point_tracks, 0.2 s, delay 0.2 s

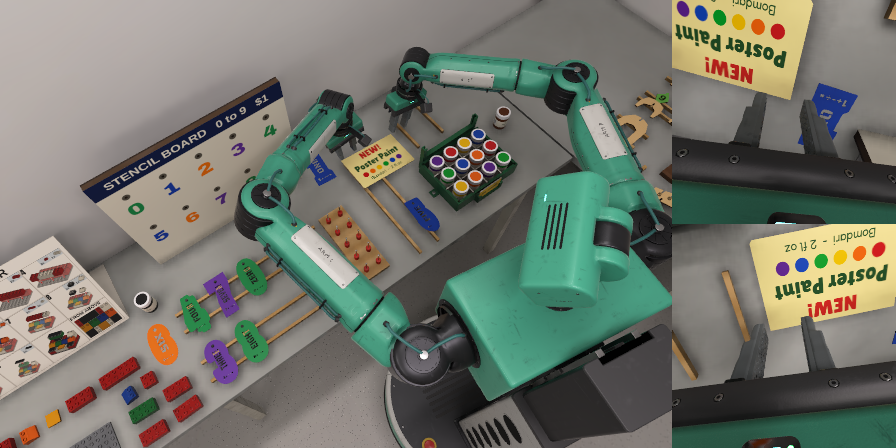R 182 -289 1390, -10 56 82, -81 44 -39, 34. L 30 -208 1350, 16 38 91, -80 59 -11, 34. Base. Camera 1221, -7 -44 -89
0: (406.4, 91.7, 1.291)
1: (404.1, 120.7, 1.400)
2: (390.1, 127.2, 1.379)
10: (339.5, 125.9, 1.241)
11: (338.1, 155.2, 1.348)
12: (353.3, 144.3, 1.353)
base: (0.000, 0.000, 0.000)

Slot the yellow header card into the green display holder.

0: (405.9, 95.9, 1.306)
1: (403.5, 124.1, 1.416)
2: (389.5, 130.5, 1.395)
10: (339.6, 125.9, 1.241)
11: (338.2, 155.2, 1.347)
12: (353.4, 144.3, 1.353)
